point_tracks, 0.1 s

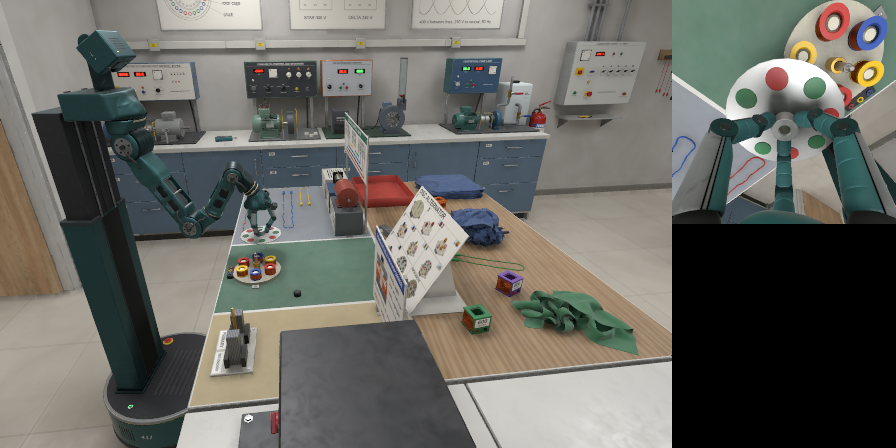R -282 23 1443, 2 91 42, -94 16 -31, 26, tips 0 -20 152, 19 11 152, -18 11 152. Base. Camera 752, -1 -91 -42
0: (256.3, 199.4, 1.392)
1: (265.8, 228.2, 1.450)
2: (253.7, 230.3, 1.436)
3: (0.000, -0.020, 0.152)
4: (0.019, 0.011, 0.152)
5: (-0.018, 0.011, 0.152)
base: (0.000, 0.000, 0.000)

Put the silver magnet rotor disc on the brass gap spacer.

0: (253.1, 201.9, 1.342)
1: (261.0, 232.3, 1.395)
2: (252.4, 233.3, 1.389)
3: (0.000, 0.002, 0.141)
4: (-0.005, -0.004, 0.136)
5: (0.006, -0.004, 0.136)
